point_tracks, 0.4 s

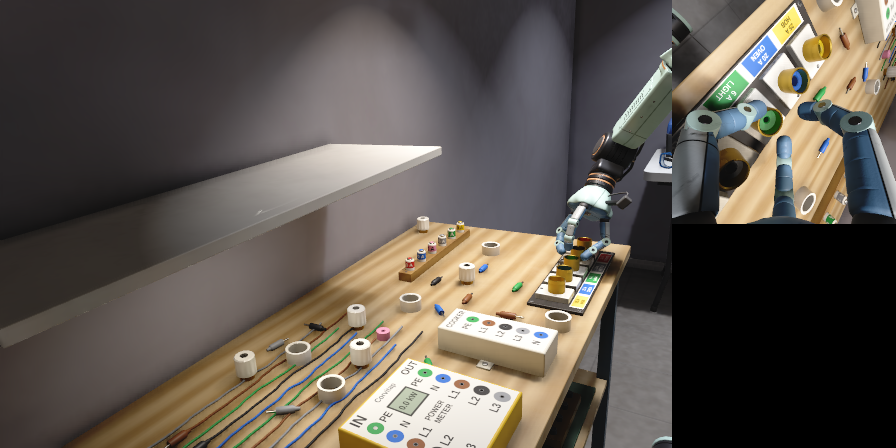R 527 56 1140, -45 88 -14, -88 -41 25, 39, tips 0 -29 146, 21 12 146, -25 15 147. Base. Camera 514, -9 -95 -30
0: (591.6, 200.8, 1.157)
1: (584.5, 253.6, 1.133)
2: (558.2, 242.6, 1.147)
3: (0.000, -0.029, 0.146)
4: (0.021, 0.012, 0.146)
5: (-0.025, 0.015, 0.147)
base: (0.000, 0.000, 0.000)

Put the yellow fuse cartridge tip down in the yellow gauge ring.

0: (564.7, 184.2, 1.198)
1: (562.4, 236.1, 1.178)
2: (535.9, 227.6, 1.191)
3: (0.000, -0.029, 0.147)
4: (0.024, 0.014, 0.147)
